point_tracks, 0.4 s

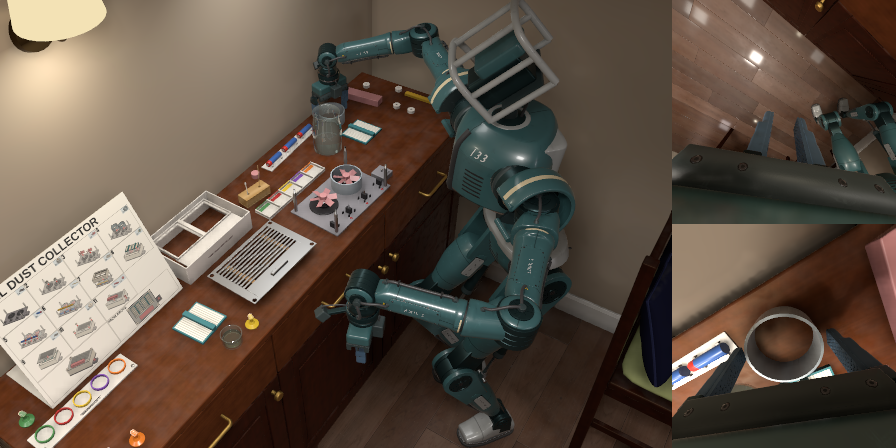R -18 -370 2286, 4 72 70, 76 -47 45, 108. L 59 276 1512, 3 72 70, 23 -68 69, 29. Base. Camera 1359, -4 -72 -70
0: (328.0, 79.3, 2.203)
1: (314.5, 118.5, 2.258)
2: (344.3, 103.0, 2.315)
10: (361.8, 315.2, 1.428)
11: (364.3, 340.6, 1.529)
12: (359.8, 358.8, 1.495)
base: (0.000, 0.000, 0.000)

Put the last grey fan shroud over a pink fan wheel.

0: (328.1, 80.3, 2.205)
1: (314.6, 119.4, 2.260)
2: (344.4, 103.9, 2.317)
10: (361.8, 315.3, 1.428)
11: (364.3, 340.6, 1.529)
12: (359.9, 358.8, 1.495)
